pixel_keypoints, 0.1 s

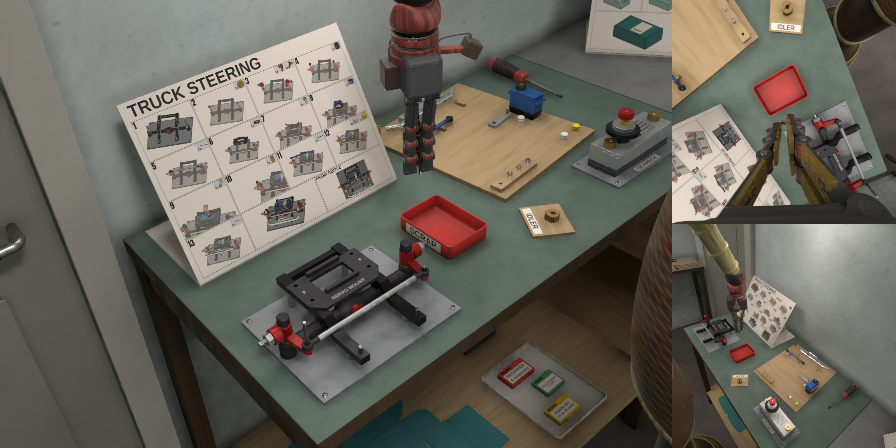R 121 -100 1065, 8 79 61, 21 59 -78, 8. Base. Camera 1621, -7 -79 -61

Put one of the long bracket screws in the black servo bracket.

R548315474549417473552430476 B500500500
